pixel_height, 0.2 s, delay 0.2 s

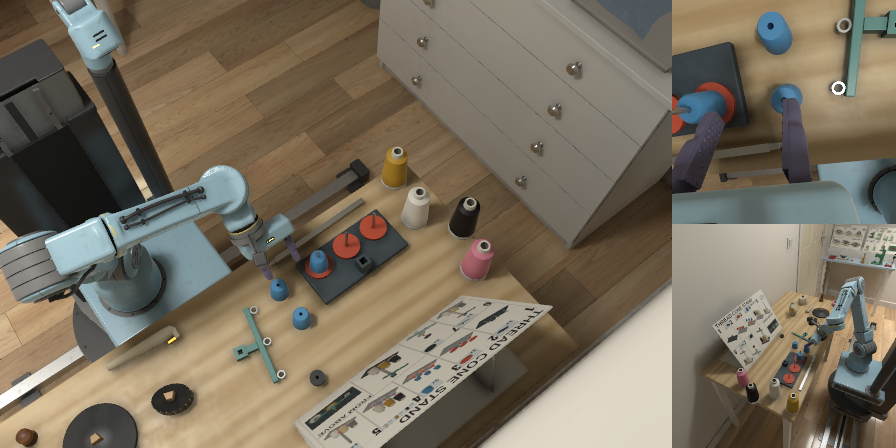R -136 1131 492, 36 81 -47, -79 0 -61, 54. Base. Camera 1228, -1 88 47, 100 1 0

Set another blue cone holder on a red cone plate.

R260278079498500499500 B500500500
